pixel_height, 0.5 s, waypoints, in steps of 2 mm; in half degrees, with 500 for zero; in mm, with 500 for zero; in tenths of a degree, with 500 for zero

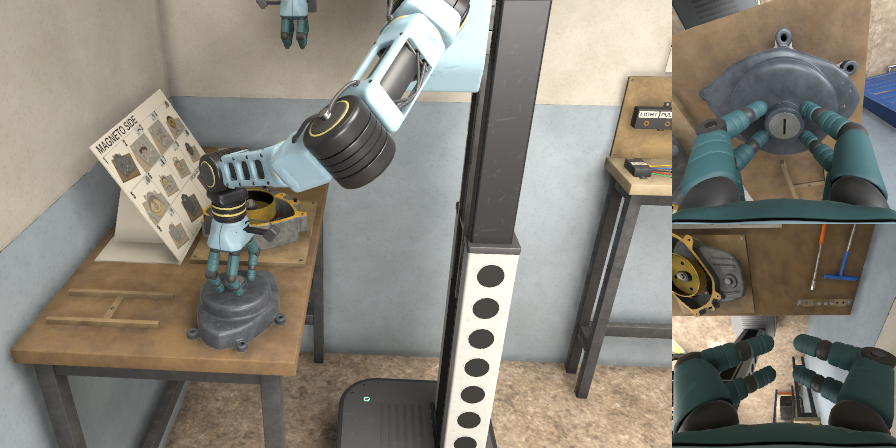R -98 314 1490, 0 100 -1, 6 1 100, 16, tips 19 -16 109, 19 16 109, -19 16 109, -19 -16 109. L -183 605 905, 0 100 -1, -31 -1 -95, 33, tips 18 24 131, 19 -25 131, -19 -25 131, -19 25 131. Base. Camera 1520, 0 47 88, 100 0 0

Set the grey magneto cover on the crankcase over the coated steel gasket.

R295050603500500500501t500500500i500501500m500500500r500500500 L234279457500500500467t500480494i500526491m500526491r500474491 B500500500
